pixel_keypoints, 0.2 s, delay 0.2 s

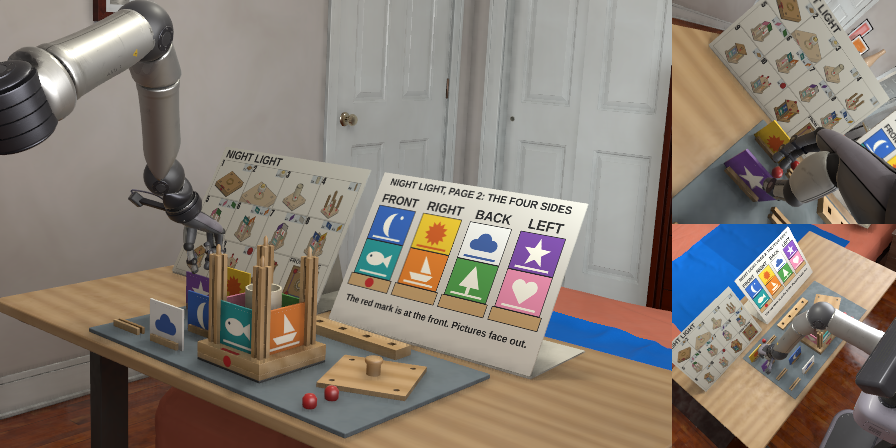R -244 76 1756, -4 98 20, 68 -12 72, 21, tips 12 23 104, 20 56 106, 6 57 106, -8 34 55. Base. Camera 526, 4 -98 -20

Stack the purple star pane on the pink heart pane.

R367477502361574504372570499t500506500i500492500m500493500r500500499 B500500500
